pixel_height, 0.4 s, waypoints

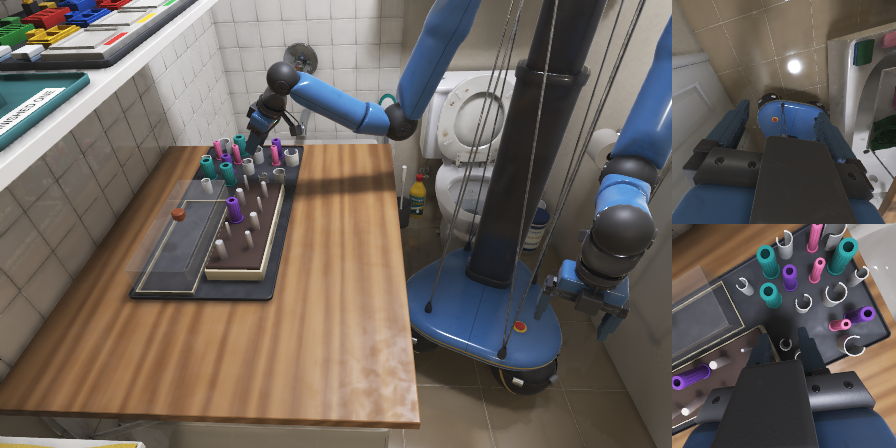R -245 546 968, -47 87 17, 34 0 94, 40. L 401 628 432, 0 100 0, -89 0 46, 94. Camera 683, -3 66 75, 100 4 0

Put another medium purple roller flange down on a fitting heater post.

R270127117501556500500 L569320055500500500500
